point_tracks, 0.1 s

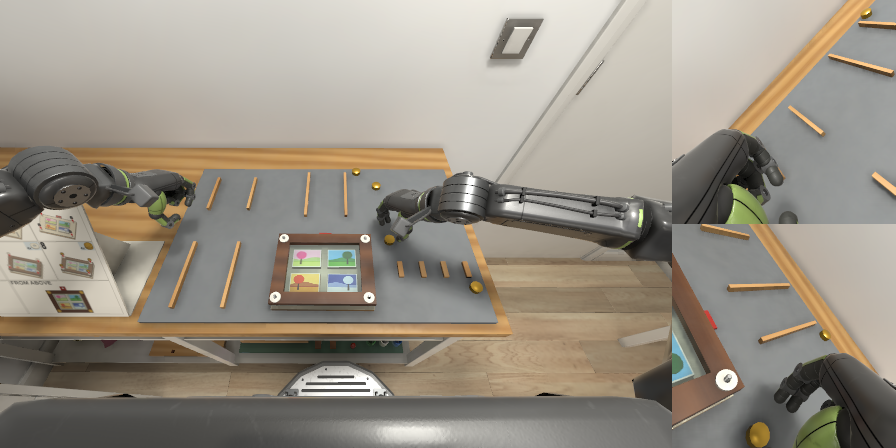R 134 11 608, 0 60 80, -49 -70 52, 41, tips 15 20 125, 24 77 125, 6 76 125, -10 40 66, -22 39 59. L -327 -23 553, 0 59 81, -25 78 -57, 14, tips 17 -26 106, 17 -67 108, 6 -44 74, -10 -40 66, -21 -39 60. Base. Head 0 54. Camera 570, 0 -59 -81
0: (402.4, 192.8, 0.512)
1: (399.8, 237.2, 0.592)
2: (384.2, 218.8, 0.624)
3: (0.015, 0.020, 0.125)
4: (0.024, 0.077, 0.125)
5: (0.006, 0.076, 0.125)
6: (-0.010, 0.040, 0.066)
7: (-0.022, 0.039, 0.059)
10: (150.8, 170.0, 0.456)
11: (178.3, 218.4, 0.543)
12: (187.7, 206.4, 0.563)
13: (0.017, -0.026, 0.106)
14: (0.017, -0.067, 0.108)
15: (0.006, -0.044, 0.074)
16: (-0.010, -0.040, 0.066)
17: (-0.021, -0.039, 0.060)
base: (0.000, 0.000, 0.000)
head: (-0.003, 0.942)

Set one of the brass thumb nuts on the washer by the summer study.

0: (401.9, 194.1, 0.515)
1: (399.0, 237.6, 0.597)
2: (384.3, 220.3, 0.627)
3: (0.015, 0.021, 0.124)
4: (0.024, 0.074, 0.125)
5: (0.006, 0.074, 0.125)
7: (-0.021, 0.039, 0.059)
10: (150.8, 170.0, 0.456)
11: (178.2, 218.5, 0.543)
12: (187.7, 206.4, 0.563)
head: (0.000, 0.941)
